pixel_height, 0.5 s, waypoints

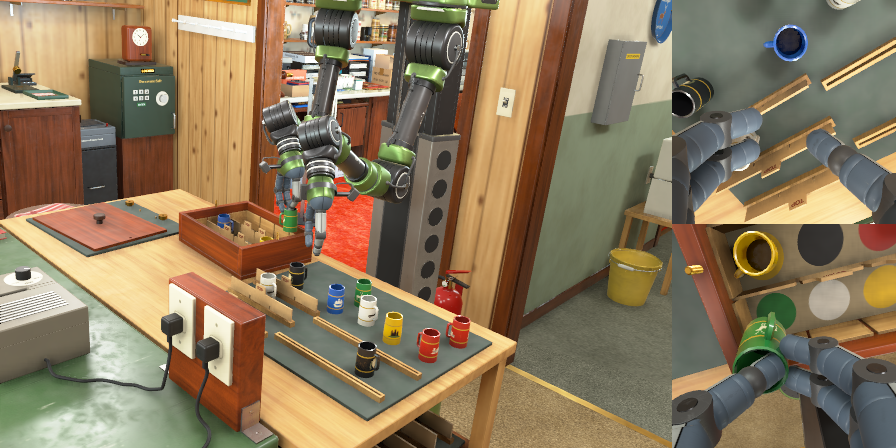R -79 533 1593, 0 100 0, -56 0 83, 0, tips 0 -6 144, 12 6 146, -12 6 146. L 0 508 1284, 0 100 0, 16 0 -99, 29, tips 0 24 145, 12 -23 147, -12 -23 147. Base. Camera 675, 3 34 94, 100 -9 0

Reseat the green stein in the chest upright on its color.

R285212125504500502500t500512494i500490496m500490496 L315243168500500500499t500500500i500500500m500500500 B500500500
